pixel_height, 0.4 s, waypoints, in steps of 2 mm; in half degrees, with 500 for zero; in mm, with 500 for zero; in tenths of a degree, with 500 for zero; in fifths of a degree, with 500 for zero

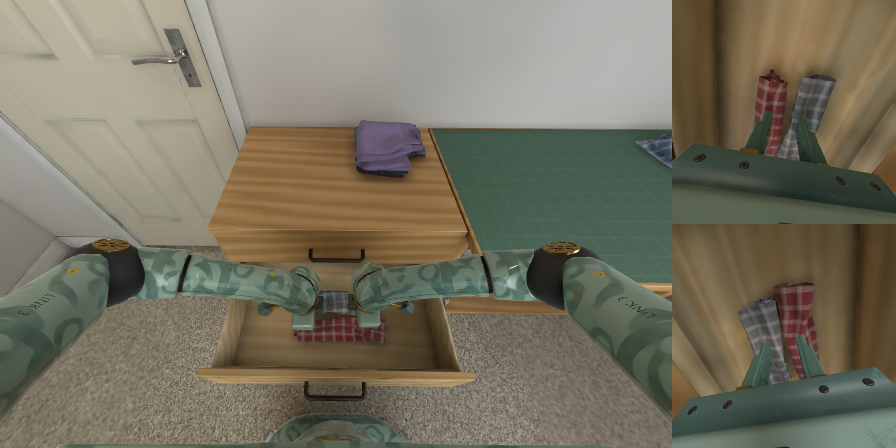R 74 669 231, 0 99 11, -1 11 -99, 35. L -72 669 225, 1 99 10, 1 -10 99, 35. Base. Head 0 52. Camera 1281, 0 78 62, 100 0 0

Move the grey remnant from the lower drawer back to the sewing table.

R356306276503500500500 L306305275503500500500 B500500500 E500500
